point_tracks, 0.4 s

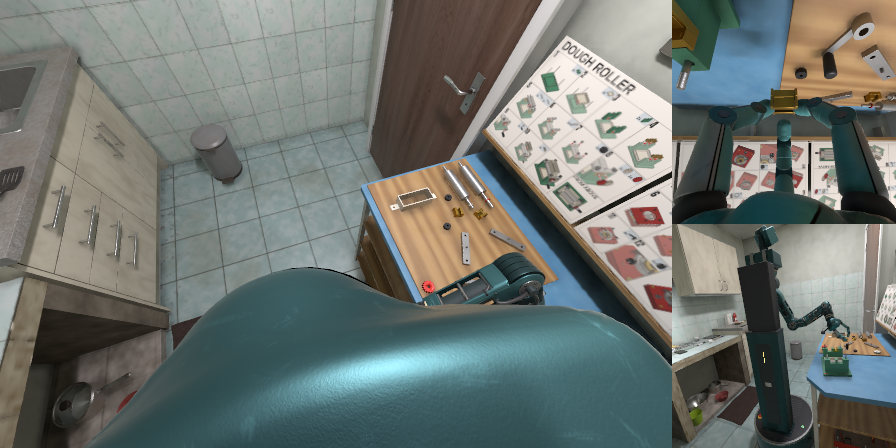R 468 194 634, 57 13 81, -1 -99 17, 21, tips 0 -21 152, 18 11 152, -12 7 149. Base. Camera 781, 0 -47 -88
0: (518.5, 304.9, 0.537)
1: (518.0, 306.9, 0.631)
2: (515.7, 290.2, 0.638)
3: (0.000, -0.021, 0.152)
4: (0.018, 0.011, 0.152)
5: (-0.012, 0.007, 0.149)
base: (0.000, 0.000, 0.000)

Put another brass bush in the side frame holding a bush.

0: (522.8, 329.7, 0.498)
1: (520.6, 324.0, 0.594)
2: (518.8, 312.5, 0.599)
3: (0.000, -0.016, 0.150)
4: (0.011, 0.007, 0.149)
